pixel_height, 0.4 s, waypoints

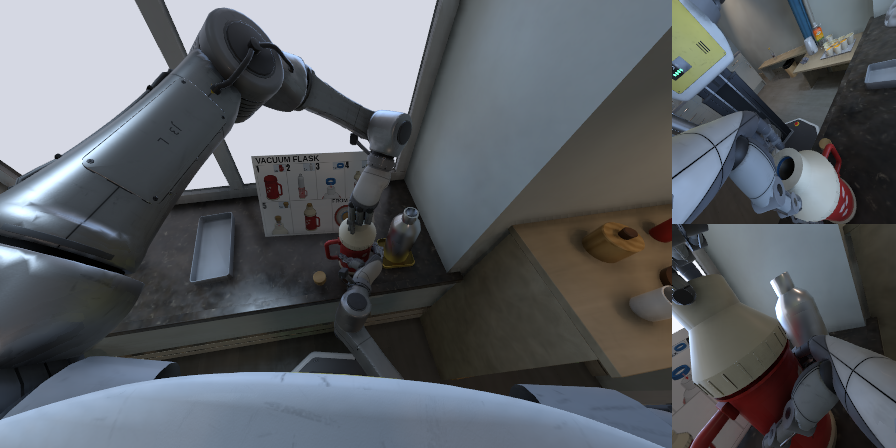R 69 671 385, -35 44 83, 92 1 38, 95, tips 9 -7 134, 26 105 137, 7 103 137, -10 102 132. L 62 511 388, 0 100 0, 43 0 90, 47, tips 11 -7 134, 16 -94 136, 7 -47 80, -11 -43 71. Base. Head 3 54. Camera 770, 0 81 58, 100 0 0

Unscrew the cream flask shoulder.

R356248100500500500485t489537501i499488502m500484499r500496500 L358217258500500500495t501497500i500505500m500500500r500500499
